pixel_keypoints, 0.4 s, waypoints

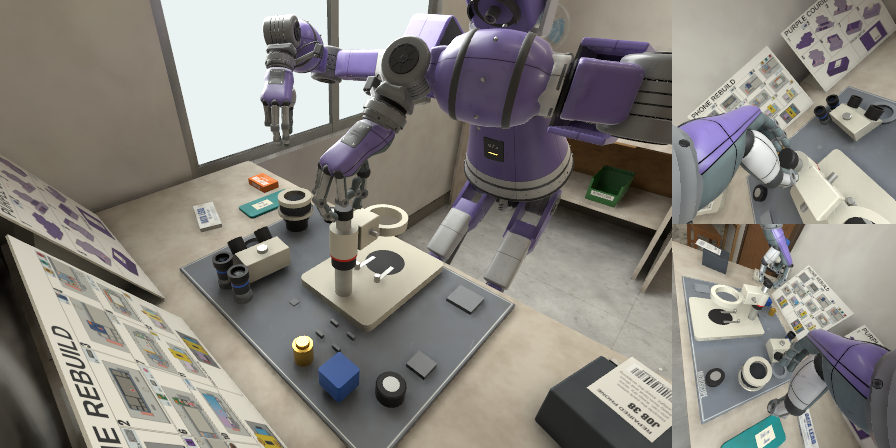R -114 -205 847, 0 83 56, -10 56 -83, 54, tips 15 13 125, 23 82 125, 6 81 125, -10 40 66. L 13 -28 594, 2 83 56, 83 -32 45, 37, tips 15 -21 125, 23 -72 125, 7 -72 125, -10 -41 65. Base. Camera 514, -1 -83 -55

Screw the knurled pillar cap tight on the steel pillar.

R445282500453355504446374497t500500500i500501500m500500501r500500499 L506365498508462510504485487t499495500i501502500m500503500r500500500 B500500500
